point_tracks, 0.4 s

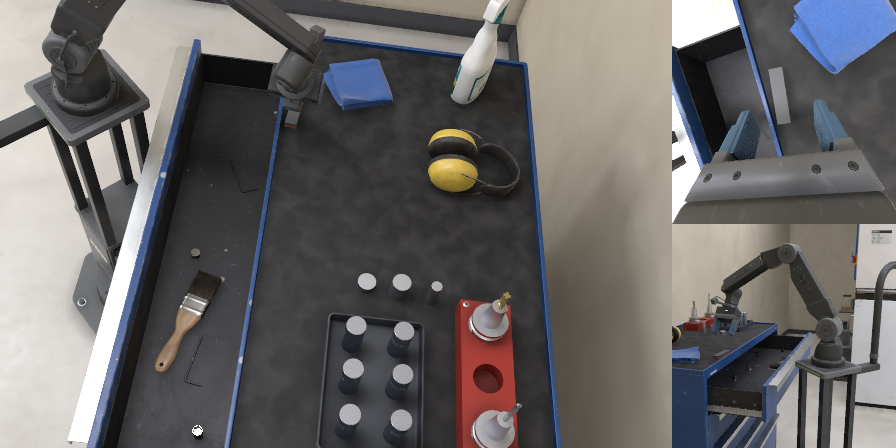R -73 -262 1440, 2 1 100, 98 22 -2, 68. Camera 2084, 10 -53 -84
0: (293.9, 78.7, 1.320)
1: (276.8, 86.7, 1.441)
2: (319.9, 96.0, 1.439)

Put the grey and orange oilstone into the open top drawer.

0: (292.8, 83.1, 1.365)
1: (283.2, 91.9, 1.486)
2: (311.2, 98.0, 1.485)
